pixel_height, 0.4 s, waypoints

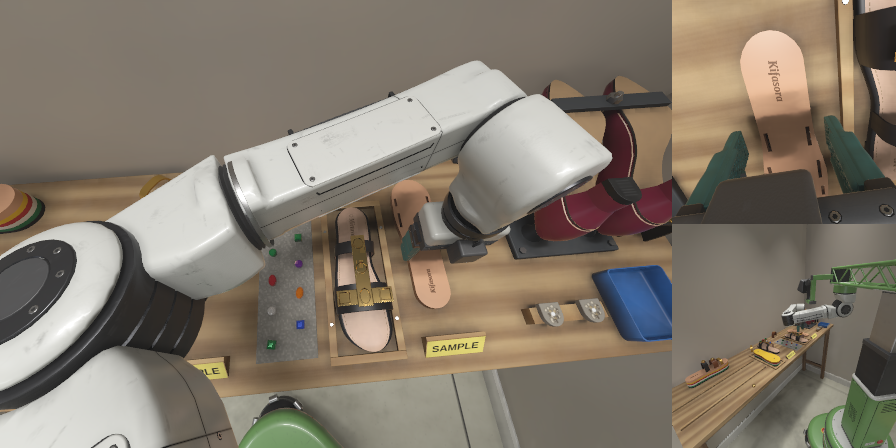R 158 391 130, 0 100 0, -100 1 -9, 74. Base. Head 40 66. Camera 441, 0 91 41, 100 0 0

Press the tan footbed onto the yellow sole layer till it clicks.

R424253015500500500500 B500500500
